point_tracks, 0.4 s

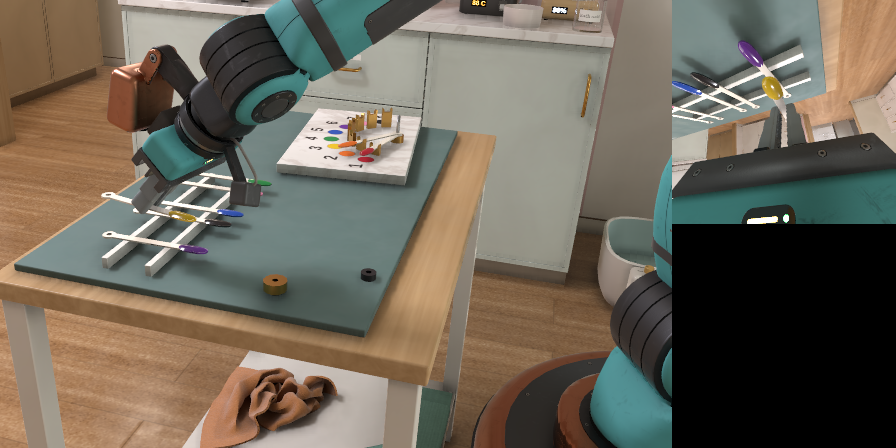R -214 -29 832, -61 53 59, -48 35 -80, 9. Camera 1138, 4 -91 -42
0: (200.0, 134.5, 0.761)
1: (156.7, 193.5, 0.844)
2: (139.4, 201.8, 0.821)

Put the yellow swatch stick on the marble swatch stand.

0: (214.9, 107.7, 0.774)
1: (190.7, 163.4, 0.873)
2: (170.9, 168.1, 0.857)
